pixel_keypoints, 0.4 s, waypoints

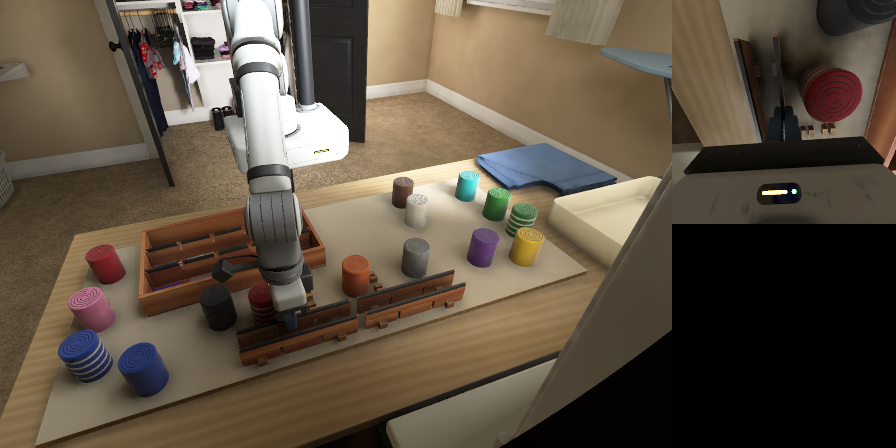R -82 170 634, 2 80 60, -33 -56 76, 3. Base. Camera 559, -2 -80 -59

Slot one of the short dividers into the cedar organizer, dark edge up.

R427491418438585429437574425
